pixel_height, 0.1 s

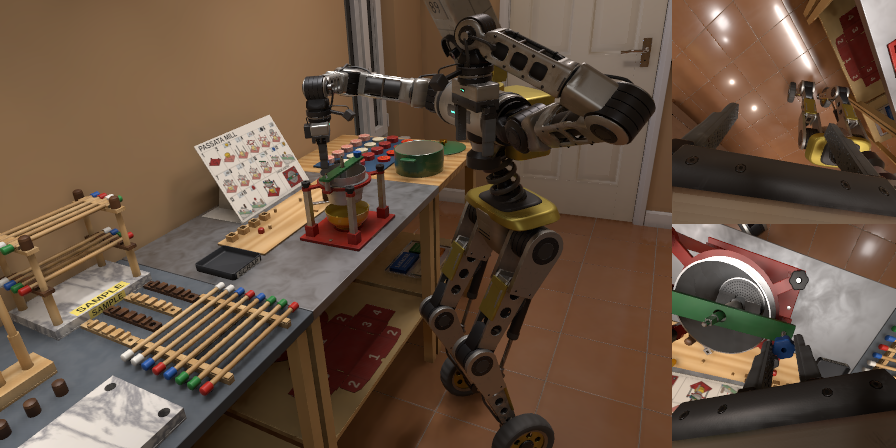R -78 455 1381, 0 100 0, -1 0 -100, 26. L 248 319 1008, 0 100 0, -21 0 98, 110. Base. Camera 709, -4 43 90, 100 10 0

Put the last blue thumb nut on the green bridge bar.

R324163249500500500474 B500500500
